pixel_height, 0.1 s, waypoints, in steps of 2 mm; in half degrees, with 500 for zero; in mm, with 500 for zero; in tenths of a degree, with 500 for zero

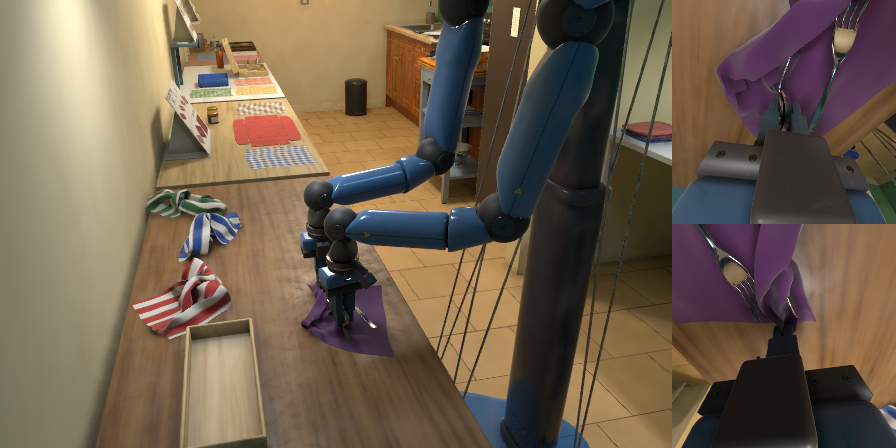R -49 719 1224, 0 100 0, -98 0 -20, 2. L 2 714 1048, 0 100 0, 90 0 43, 17. Base. Camera 1540, -1 42 91, 100 2 0

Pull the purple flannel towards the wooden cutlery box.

R318275414500500500501 L345315417500501500494 B501500500
